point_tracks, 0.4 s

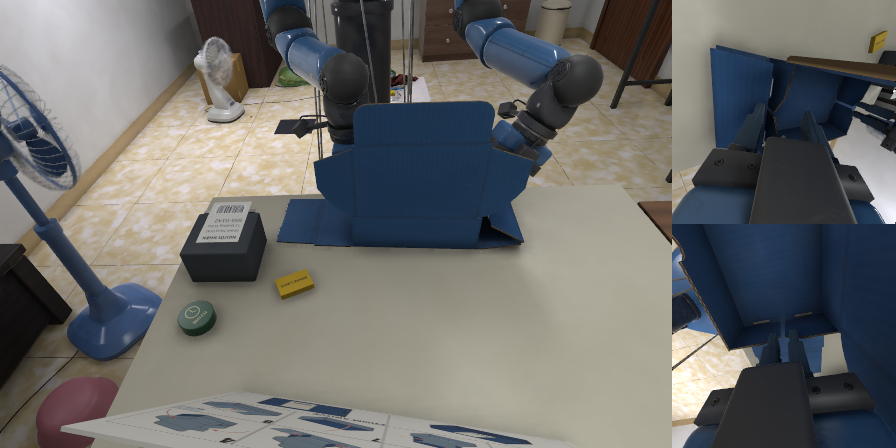R 32 -59 752, 8 76 65, -11 65 -75, 16. L 265 -60 714, -46 72 52, -89 -40 -22, 54. Base. Camera 1323, -8 -75 -65
0: (347.6, 136.7, 0.674)
1: (352.1, 187.1, 0.765)
2: (350.5, 197.9, 0.739)
10: (525.3, 136.1, 0.651)
11: (462.6, 182.1, 0.705)
12: (494.7, 198.8, 0.722)
base: (0.000, 0.000, 0.000)

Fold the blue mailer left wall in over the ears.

0: (347.5, 143.6, 0.681)
1: (351.8, 191.8, 0.774)
2: (350.2, 203.9, 0.745)
10: (495.7, 130.7, 0.664)
11: (451.8, 189.7, 0.713)
12: (485.8, 198.3, 0.717)
